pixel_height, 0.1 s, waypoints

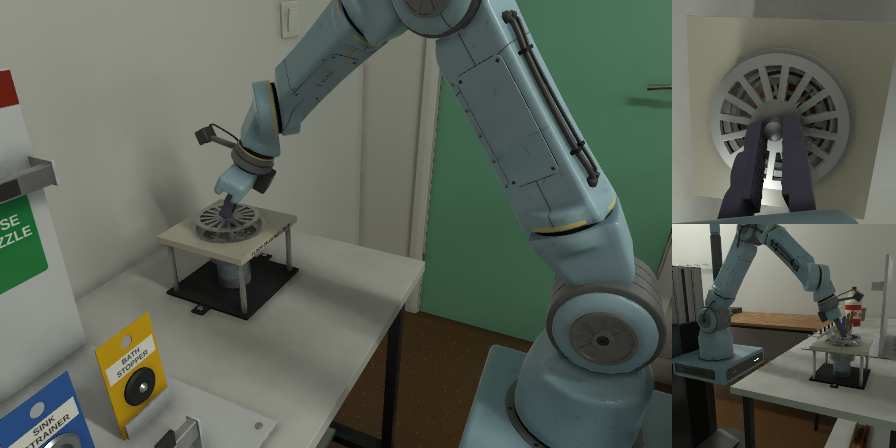R -178 358 774, -46 89 8, 19 1 98, 13. Camera 508, 0 45 89, 100 0 0

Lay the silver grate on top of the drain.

R231212137500500500490
